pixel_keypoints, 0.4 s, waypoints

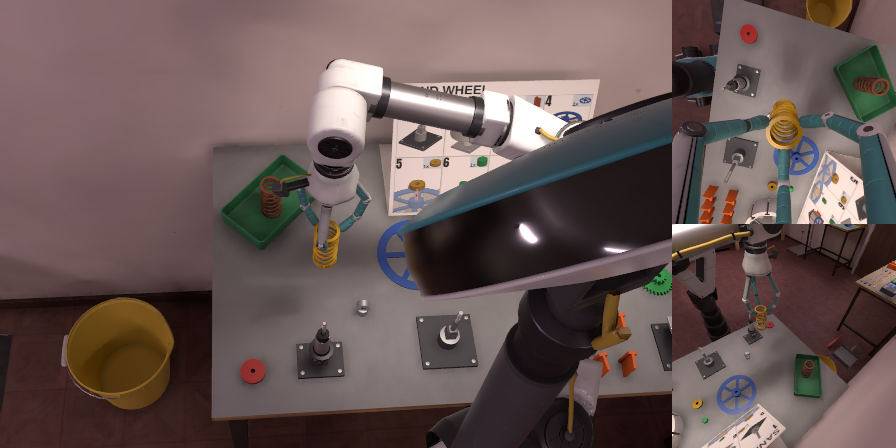R -15 11 1276, -6 49 87, 19 -85 49, 39, tips 0 -26 199, 23 14 199, -23 13 199. Base. Camera 1415, 6 -50 -87

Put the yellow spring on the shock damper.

R494558454488627460493590455t500506498i491494497m511494497 B500500500
